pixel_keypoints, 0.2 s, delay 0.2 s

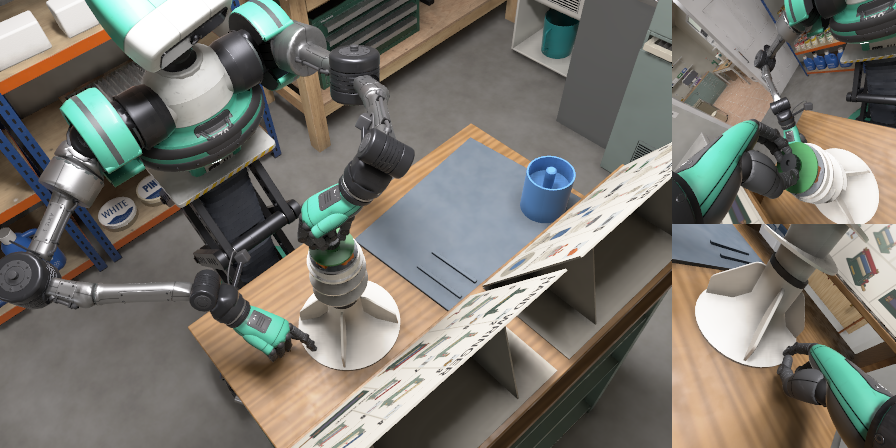R -110 250 1201, 15 61 78, 92 20 -34, 0, tips 33 78 94, 29 110 121, 5 41 64, -10 38 59, -22 38 55. L -10 24 989, 13 61 78, 99 -15 -4, 20, tips 19 -29 124, 23 -66 126, 5 -62 124, -11 -43 56, -22 -42 51. Base. Camera 1964, -12 -60 -79

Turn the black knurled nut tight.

R434639505442679505451683505t500500500i499494503m500500500r500500500l500500500 L483452501507517501480523501t501503500i499497500m500496500r500500500l501500501 B500500500
